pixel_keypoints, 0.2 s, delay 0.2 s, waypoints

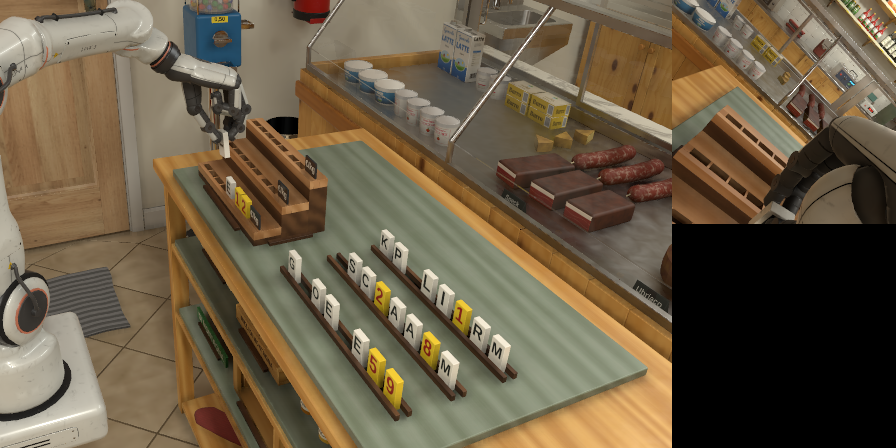R -238 -194 1491, 16 86 48, 87 -35 34, 7, tips 21 50 176, 34 77 178, 10 79 178, -14 60 80, -31 60 73. Base. Camera 784, 6 -86 -51

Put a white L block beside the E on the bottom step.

R373327526382406526391402524t504519494i498490496m499493497r500500500l501499500 B500500500
